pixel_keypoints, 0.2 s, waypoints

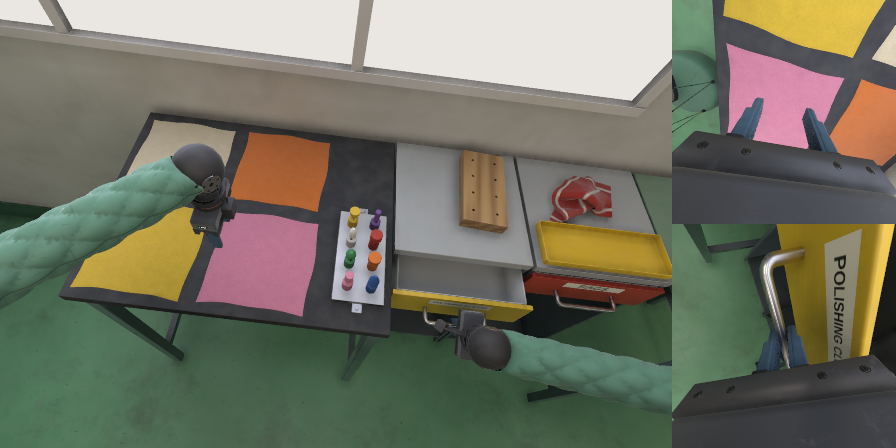R 317 269 991, -2 5 100, 11 -99 5, 12. L -252 13 819, -8 51 86, 9 -85 52, 56. Base. Camera 1709, 7 -51 -86

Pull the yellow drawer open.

R636672496618660496618647496 L373461500 B500500500
